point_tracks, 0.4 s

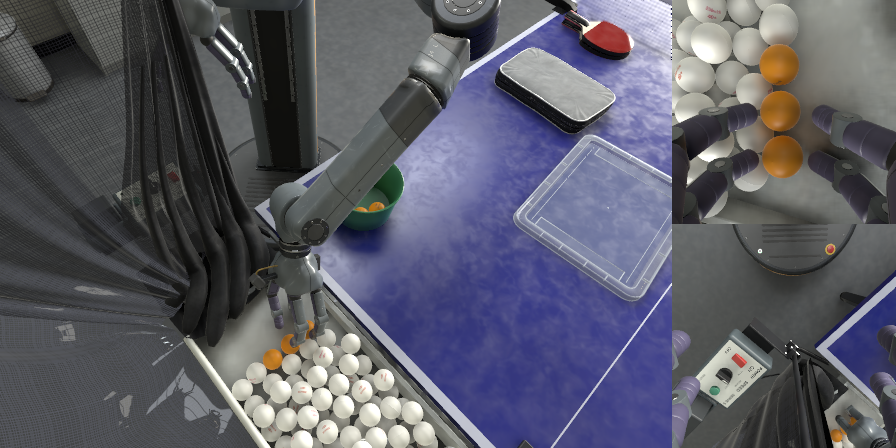R -261 -283 820, -3 54 84, 100 6 -1, 151, tips 22 -87 176, 22 87 176, -22 87 176, -22 -87 176. L -82 212 854, -3 91 42, -56 -37 74, 44, tips 22 32 176, 22 -32 176, -22 -32 176, -22 32 176. Camera 823, 3 -54 -84
0: (186.2, 22.4, 0.719)
1: (159.8, 77.3, 0.821)
2: (246.1, 82.4, 0.819)
3: (0.022, -0.087, 0.176)
4: (0.022, 0.087, 0.176)
5: (-0.022, 0.087, 0.176)
6: (-0.022, -0.087, 0.176)
10: (294.6, 276.2, 0.803)
11: (287.6, 317.5, 0.878)
12: (303.0, 334.7, 0.831)
13: (0.022, 0.032, 0.176)
14: (0.022, -0.032, 0.176)
15: (-0.022, -0.032, 0.176)
16: (-0.022, 0.032, 0.176)

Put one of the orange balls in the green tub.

0: (186.2, 22.2, 0.719)
1: (159.8, 77.2, 0.821)
2: (246.2, 82.3, 0.819)
10: (294.6, 277.3, 0.804)
11: (288.4, 319.5, 0.875)
12: (301.9, 334.6, 0.834)
13: (0.022, 0.027, 0.176)
14: (0.022, -0.027, 0.176)
15: (-0.022, -0.027, 0.176)
16: (-0.022, 0.028, 0.176)
